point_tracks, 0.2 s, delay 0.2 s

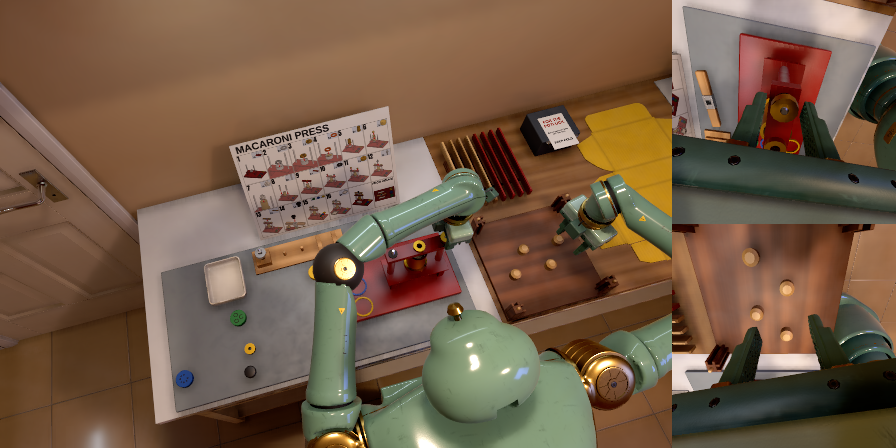R 557 38 1125, 5 43 90, 47 78 -41, 50. L 258 29 1108, 6 44 90, 21 87 -44, 37. Base. Camera 1240, -5 -43 -90
0: (591.7, 216.2, 1.017)
1: (559.8, 227.2, 1.139)
2: (579.7, 250.9, 1.110)
10: (454.1, 211.9, 1.000)
11: (449.3, 246.4, 1.095)
12: (441.7, 224.8, 1.120)
base: (0.000, 0.000, 0.000)

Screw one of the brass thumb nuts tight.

0: (591.7, 216.3, 1.016)
1: (559.8, 227.2, 1.139)
2: (579.7, 250.9, 1.110)
10: (454.2, 211.4, 1.000)
11: (456.9, 240.2, 1.101)
12: (433.9, 230.3, 1.115)
